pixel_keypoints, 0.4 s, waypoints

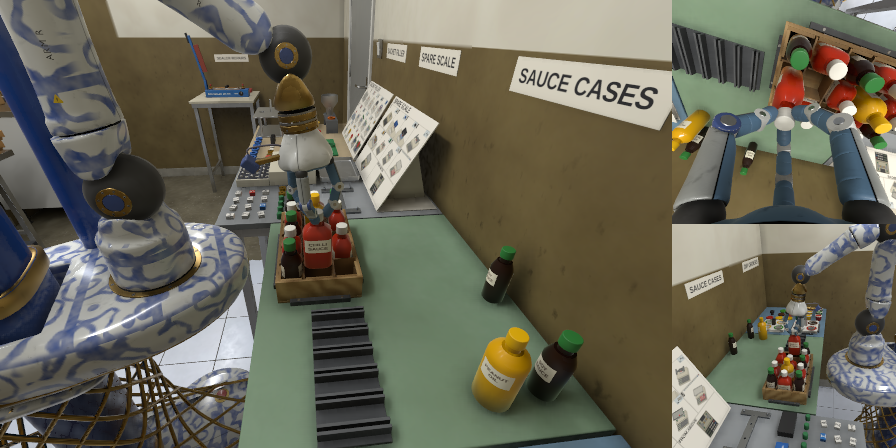R -35 -21 554, 14 86 49, 15 -51 85, 18, tips 0 -16 146, 16 9 146, -15 8 146. Base. Camera 465, 0 -85 -53

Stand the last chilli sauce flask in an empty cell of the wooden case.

R468415536480510545482501521t500512494i485491491m515491492 B500500500
